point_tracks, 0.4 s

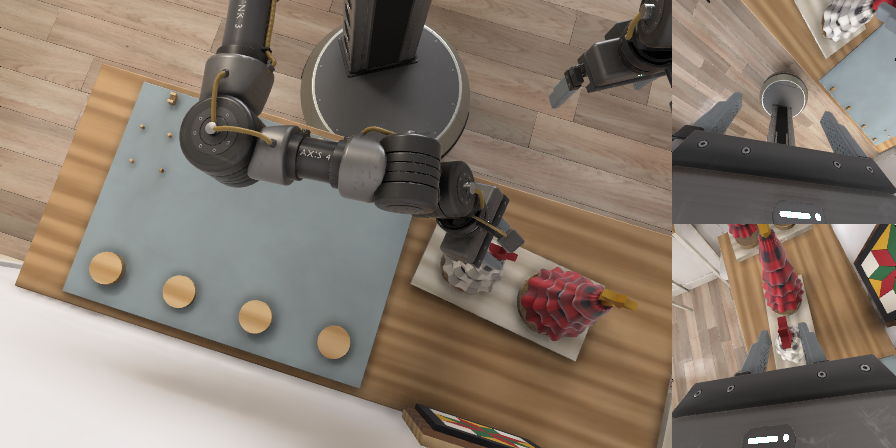R 253 38 907, 58 39 71, -43 89 -14, 40. L 363 -187 813, 0 15 99, -97 23 -4, 110. Base. Camera 1182, 0 -16 -99
0: (466.5, 216.6, 0.821)
1: (506.7, 230.5, 0.911)
2: (491.3, 265.3, 0.903)
10: (642.5, 49.5, 0.695)
11: (552.4, 98.4, 0.811)
12: (642.3, 78.0, 0.816)
base: (0.000, 0.000, 0.000)

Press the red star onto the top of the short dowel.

0: (427.4, 188.8, 0.779)
1: (473.5, 206.2, 0.869)
2: (457.1, 242.5, 0.861)
10: (641.7, 48.7, 0.694)
11: (551.8, 97.9, 0.811)
12: (641.7, 77.4, 0.815)
